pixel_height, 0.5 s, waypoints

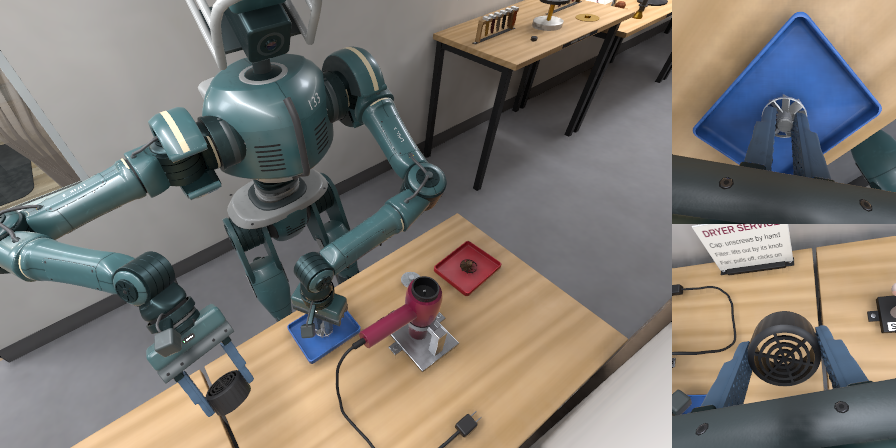R -208 574 214, 44 76 -47, -74 2 -67, 59. L -86 786 434, -1 100 1, -91 -1 41, 16. Base. Camera 812, -5 72 69, 100 7 0

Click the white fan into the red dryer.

R226389238500500500490 L322321040500500500484 B500500500
